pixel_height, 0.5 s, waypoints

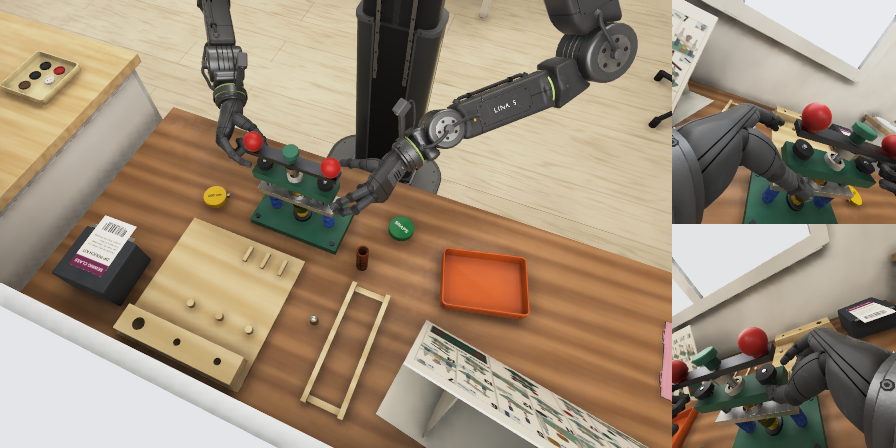R -172 629 501, 70 40 -59, -64 0 -77, 21, tips 13 16 104, 13 62 105, 5 36 62, -8 33 56, -18 32 50. L -11 630 430, -90 41 12, 14 1 99, 81, tips 13 10 103, 20 -89 104, 5 -89 105, -8 -34 56, -18 -33 50. Base. Camera 798, -3 87 48, 100 3 0

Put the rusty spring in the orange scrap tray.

R239143176503502501509t500494500i500506500m500500500r500500500l500500500 L362190163501496498477t500487501i500517500m500518500r500500500l500500500 B500500500
